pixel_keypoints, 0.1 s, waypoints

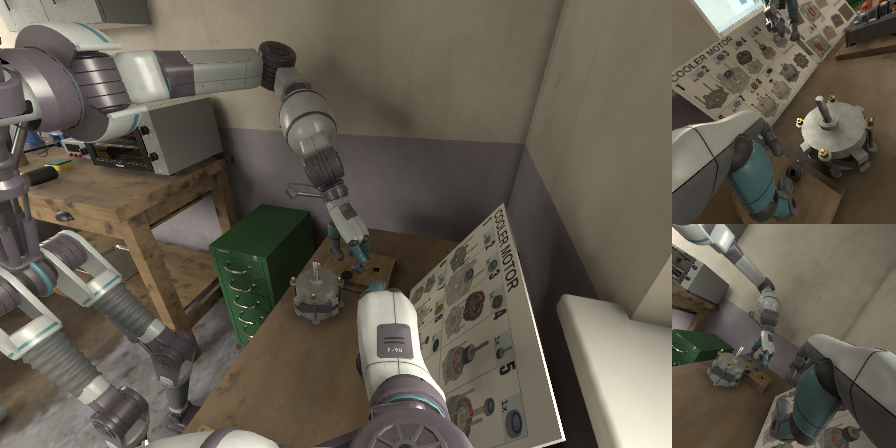R 62 164 439, 10 42 90, 7 -91 42, 19, tips 24 31 133, 25 86 135, 8 54 93. L 32 103 770, 3 86 51, -62 -39 68, 22, tips 24 -29 133, 25 -87 135, 8 -54 93. Base. Camera 535, -4 -86 -51

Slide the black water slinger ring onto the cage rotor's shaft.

R544653498542690498542647498t500499500i500500500m500501500 L511505506505558509518571502t500500500i500500500m500500499 B500500500
